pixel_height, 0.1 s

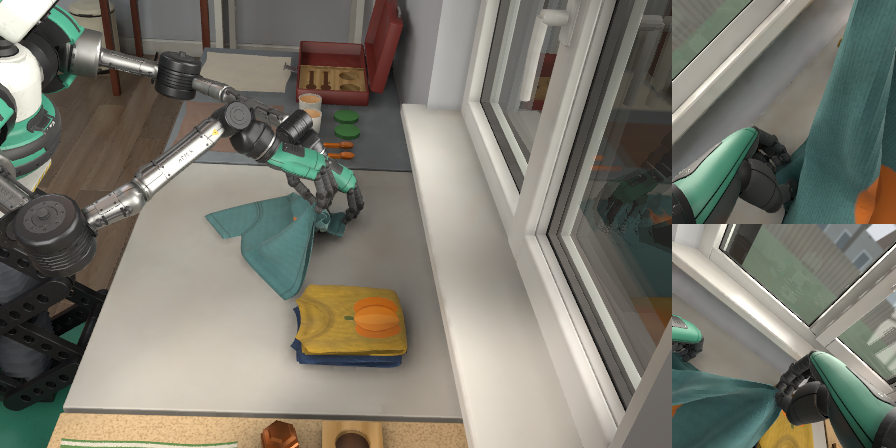R 1 681 1014, 23 97 -1, 97 -23 3, 0, tips 17 45 121, 20 60 126, 4 57 125, -12 53 122, -28 54 109. L 51 855 1218, 1 100 0, -97 1 24, 26, tips 15 -28 123, 21 -68 125, 4 -71 124, -13 -68 122, -28 -70 110. Base. Camera 870, 3 58 81, 100 -6 0

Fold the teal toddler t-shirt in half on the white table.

R314200189t503522488i500482493m500491496r500500500l500500500 L336215014500500500486t501490498i500507499m500504500r500502500l500502500 B500500500
